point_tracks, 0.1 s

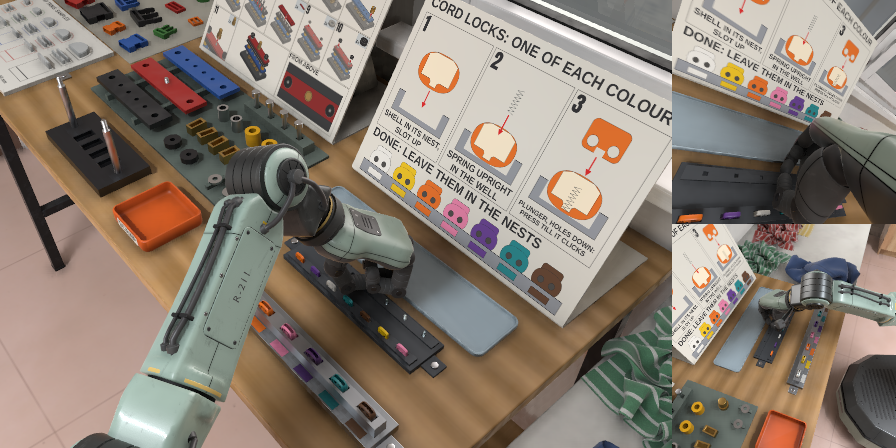R 46 86 918, 1 72 69, 98 -15 15, 0, tips 22 47 129, 25 64 131, 9 52 83, -13 50 74. Base. Camera 713, -1 -72 -70
0: (371.6, 222.6, 0.835)
1: (361.8, 288.4, 0.916)
2: (376.3, 285.9, 0.919)
3: (0.022, 0.047, 0.129)
4: (0.025, 0.064, 0.131)
5: (0.009, 0.052, 0.083)
6: (-0.013, 0.050, 0.074)
base: (0.000, 0.000, 0.000)

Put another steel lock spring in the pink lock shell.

0: (372.1, 222.6, 0.833)
1: (362.1, 288.5, 0.915)
2: (376.8, 286.0, 0.918)
3: (0.022, 0.050, 0.128)
4: (0.025, 0.062, 0.130)
5: (0.008, 0.052, 0.082)
6: (-0.013, 0.050, 0.073)
